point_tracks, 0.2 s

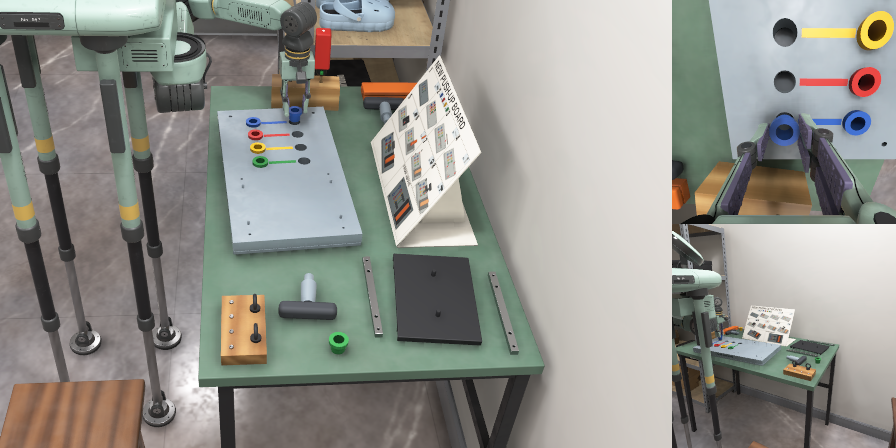R -107 -310 2086, -6 76 64, -98 6 -17, 36. Base. Camera 1197, 6 -76 -64
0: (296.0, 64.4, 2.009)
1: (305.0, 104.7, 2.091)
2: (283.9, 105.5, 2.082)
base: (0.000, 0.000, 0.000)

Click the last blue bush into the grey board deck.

0: (295.9, 65.1, 2.010)
1: (302.9, 105.3, 2.092)
2: (286.1, 106.0, 2.084)
